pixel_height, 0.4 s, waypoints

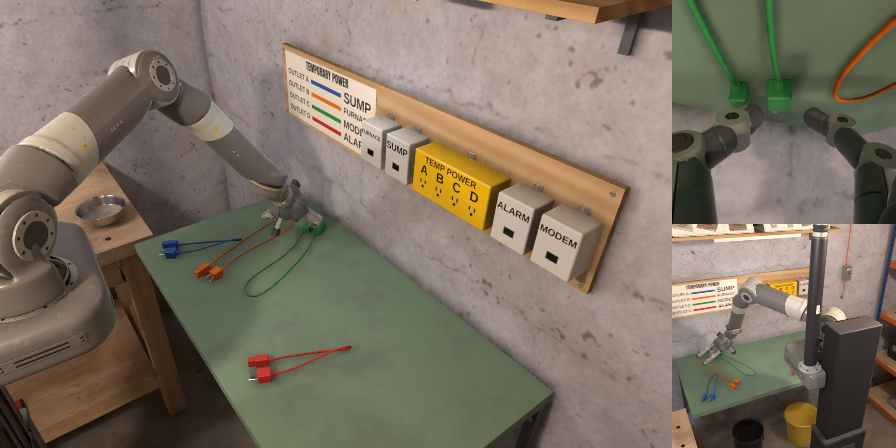R -105 839 1248, 25 80 55, -89 -4 46, 35, tips 0 -30 176, 30 123 159, 0 28 178, -30 123 159. Camera 887, 0 57 83, 100 1 0

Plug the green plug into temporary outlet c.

R304225020503499499501t500498500i500502498m500499500r500502498
